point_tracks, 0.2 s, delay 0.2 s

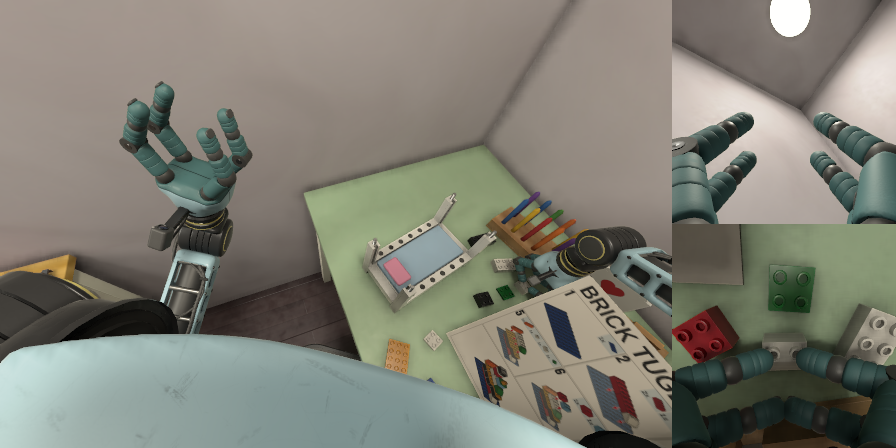R 488 152 651, 0 51 86, -37 -80 48, 14, tips 19 -14 109, 19 16 110, -19 6 104, -19 -6 104. L -149 -104 255, 30 -55 -78, 93 36 10, 46, tips 19 31 131, 19 -32 131, -19 -31 131, -19 31 131. Base. Head 14 59. Camera 655, 0 -51 -86
0: (564.6, 265.7, 0.548)
1: (533.2, 289.5, 0.642)
2: (523.5, 277.2, 0.659)
3: (0.019, -0.014, 0.109)
4: (0.019, 0.016, 0.110)
5: (-0.019, 0.006, 0.104)
6: (-0.019, -0.006, 0.104)
10: (199.2, 194.5, 0.349)
11: (217.5, 131.0, 0.259)
12: (151.8, 104.2, 0.252)
13: (0.019, 0.031, 0.131)
14: (0.019, -0.032, 0.131)
15: (-0.019, -0.031, 0.131)
16: (-0.019, 0.031, 0.131)
base: (0.000, 0.000, 0.000)
head: (0.248, 1.031)

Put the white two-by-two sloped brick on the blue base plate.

0: (610.5, 243.6, 0.456)
1: (563.5, 272.2, 0.555)
2: (556.3, 264.1, 0.564)
3: (0.019, -0.010, 0.107)
4: (0.019, 0.007, 0.105)
5: (-0.019, 0.009, 0.106)
6: (-0.019, -0.008, 0.105)
10: (199.1, 194.5, 0.349)
11: (217.4, 131.1, 0.258)
12: (151.3, 104.2, 0.252)
13: (0.019, 0.032, 0.130)
15: (-0.019, -0.032, 0.131)
16: (-0.019, 0.031, 0.132)
